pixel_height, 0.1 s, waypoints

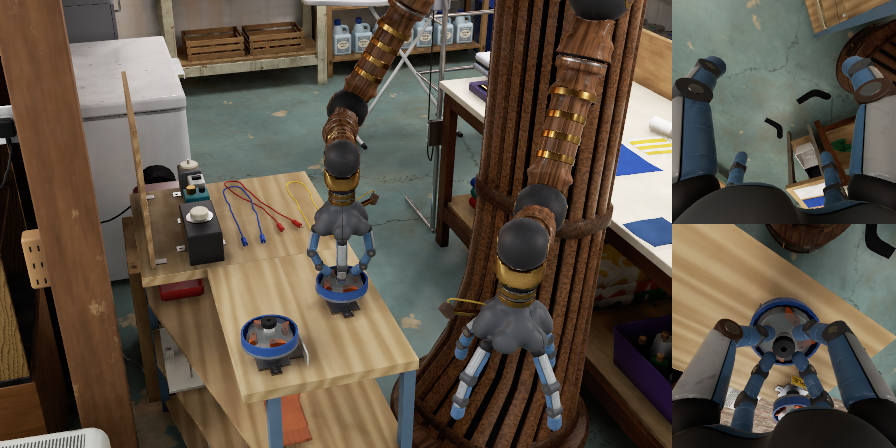R 6 991 1557, -1 100 1, 2 1 -100, 42, tips 0 -31 178, 31 0 179, 0 31 179, -31 0 179. L 286 911 1058, 0 100 0, -58 0 82, 195, tips 0 110 179, 110 0 179, 0 -110 179, -110 0 179. Base. Camera 1089, 0 49 87, 100 1 0

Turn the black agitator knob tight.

R341268098500424499501t500500500i500500499m500500500r500500500 L504383178500500500500 B500500500
